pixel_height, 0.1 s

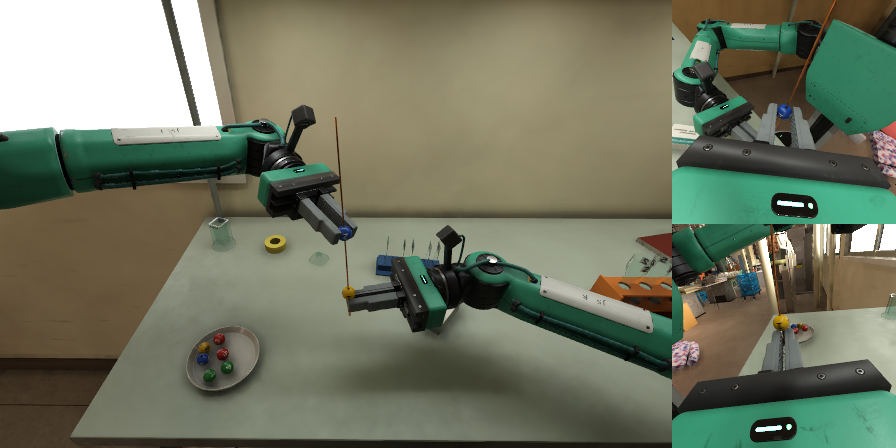R 28 371 328, -99 4 -17, -17 -4 99, 4. L 5 246 339, 61 24 -76, -74 -16 -65, 19. Base. Head 1 35. Camera 500, 0 57 82, 100 0 0

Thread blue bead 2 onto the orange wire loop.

R354300129500500500496 L340254215508499501496 B500500500 E501500
